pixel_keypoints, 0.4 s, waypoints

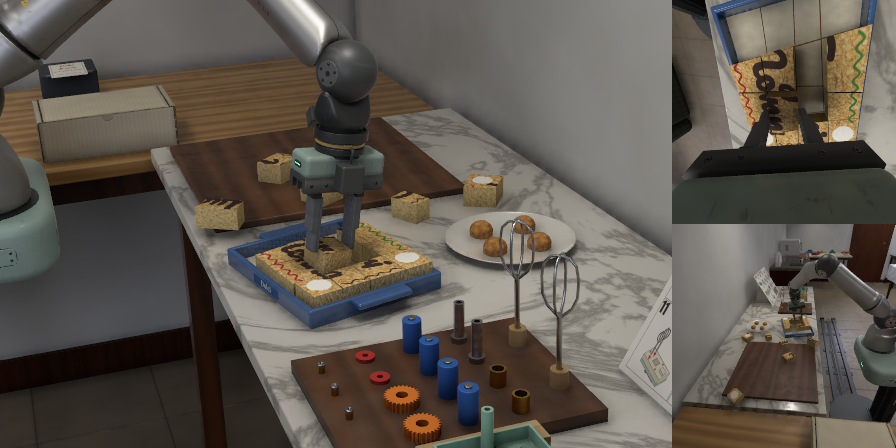R -7 21 1437, -9 94 32, 89 -7 45, 40. Base. Camera 1441, -5 -92 -38

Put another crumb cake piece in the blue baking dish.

R501408504474542504511537503 B500500500
